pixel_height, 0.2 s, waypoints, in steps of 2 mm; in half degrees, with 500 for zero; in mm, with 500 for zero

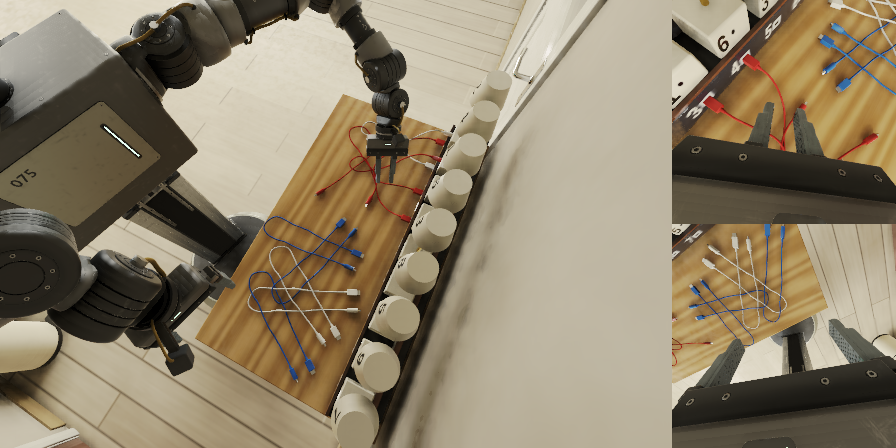R -252 518 38, 0 100 0, -67 0 -74, 110. L 107 783 426, -2 77 -63, -100 0 3, 27. Camera 1728, -4 94 34, 100 4 0

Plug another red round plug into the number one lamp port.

L379179468500530500500
